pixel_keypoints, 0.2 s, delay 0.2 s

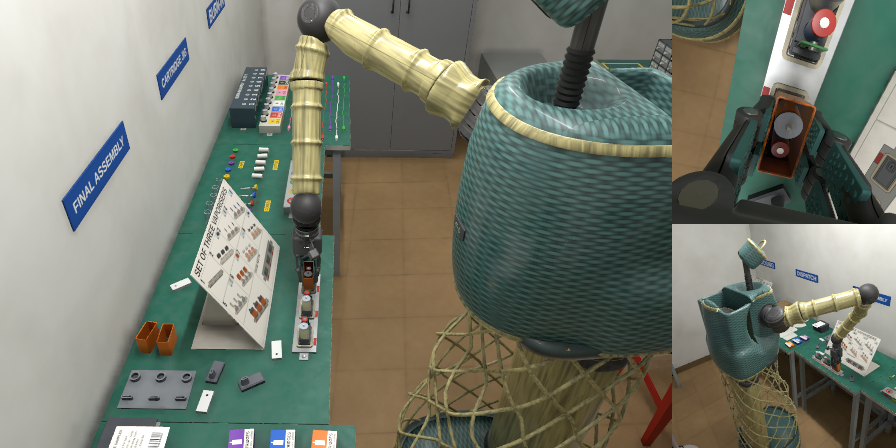R -80 140 1543, -1 80 60, -100 -1 0, 29. Base. Camera 1104, 0 -80 -60

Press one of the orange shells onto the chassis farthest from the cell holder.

R471521502482569501461569502 B500500500
